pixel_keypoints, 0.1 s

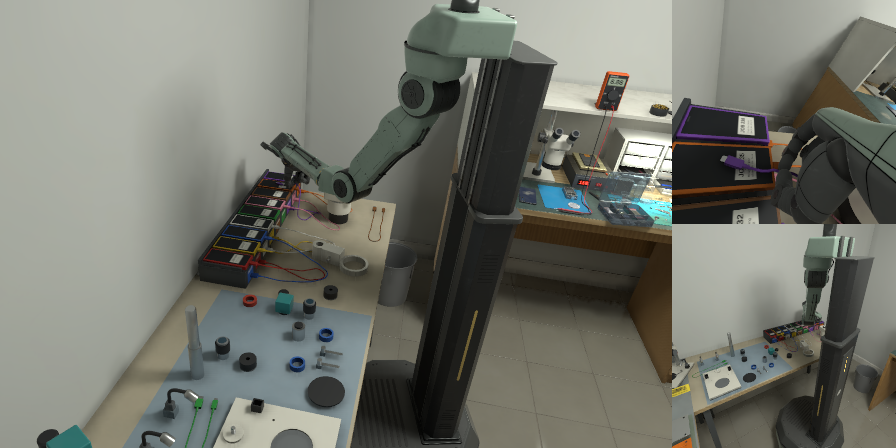R -163 -146 1954, -21 77 61, 65 -35 67, 0, tips 23 46 129, 26 63 131, 8 54 76, -13 52 68. Base. Camera 1745, 6 -85 -52

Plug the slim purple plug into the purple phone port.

R463408502457449501461447501t500505497i500494497m500500501r500499500 B500500500
